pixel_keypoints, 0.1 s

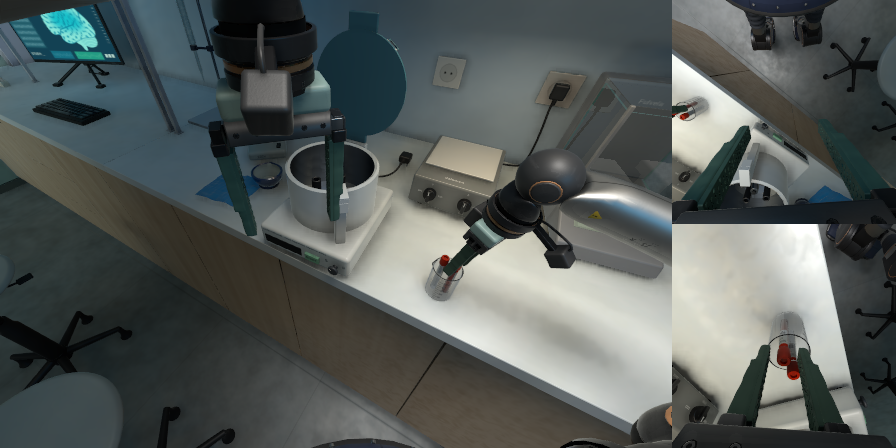R 228 75 519, -12 57 81, -84 38 -40, 32. L -48 -9 304, 0 71 70, -97 18 -18, 80. Camera 514, 0 -71 -70

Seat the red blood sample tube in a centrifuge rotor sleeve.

R657504499629549499610567500
